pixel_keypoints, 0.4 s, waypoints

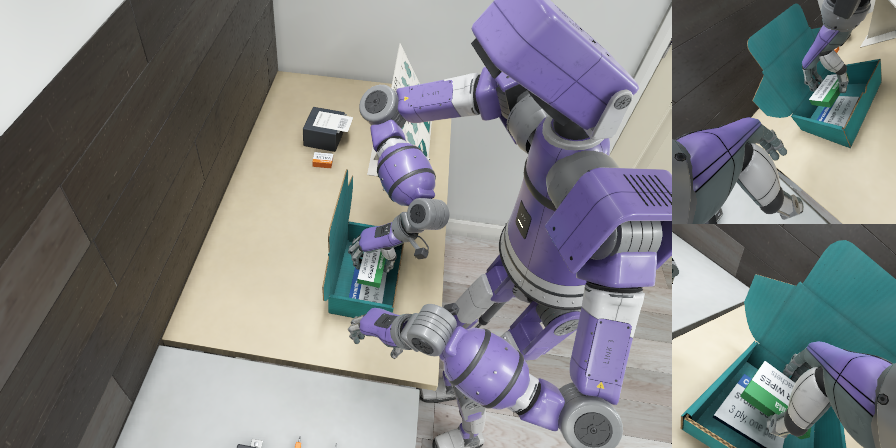R 89 101 1285, -1 65 76, -98 -15 11, 51, tips 16 14 124, 21 81 125, 4 81 125, -13 80 121. L 92 250 1119, -2 65 76, 77 50 -40, 62, tips 15 -8 125, 21 -85 126, 4 -86 125, -13 -86 122. Base. Camera 1147, 1 -65 -76

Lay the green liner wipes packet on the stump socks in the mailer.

R533526523541574522518569520t500512499i500493499m500498500r500499500 L547630500557691501528658499t500500500m500500500r500500500 B500500500
